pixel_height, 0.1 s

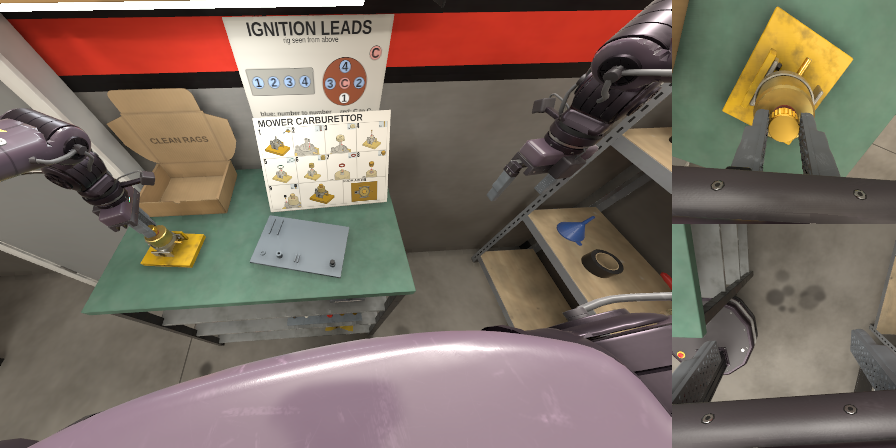R 404 365 344, 0 100 0, 98 0 18, 110. L -503 502 335, 0 100 0, 40 0 -91, 25. Base. Camera 632, 0 82 57, 100 0 0

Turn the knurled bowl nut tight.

R517190267 L148227130500501500515 B500500500
